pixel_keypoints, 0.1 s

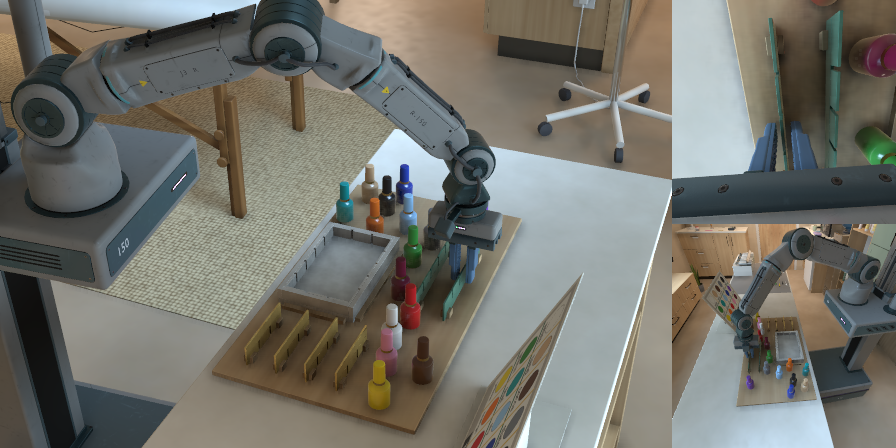R 212 82 1662, 3 83 56, -91 -20 35, 15. Base. Camera 1043, -3 -83 -56

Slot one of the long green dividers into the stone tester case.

R628485501631576503619572500 B500500500
